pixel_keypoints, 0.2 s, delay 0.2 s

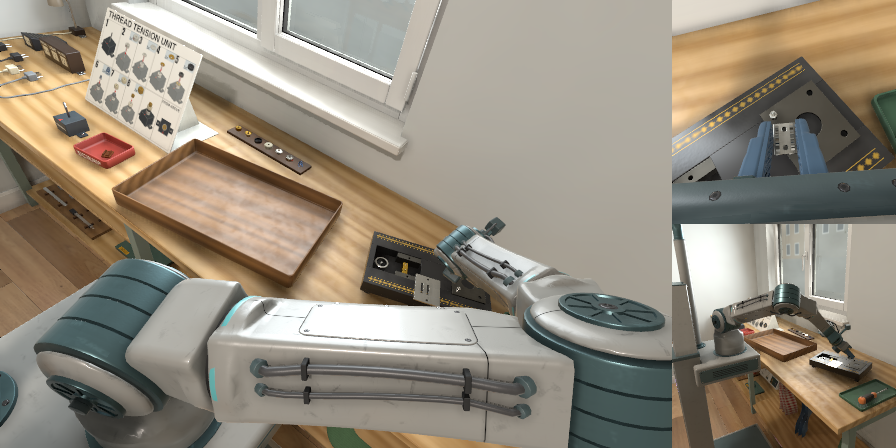R 290 101 787, 33 25 91, 70 59 -42, 21. Base. Camera 662, 18 -70 -69

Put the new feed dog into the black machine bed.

R600550490590551494598557510 B500500500
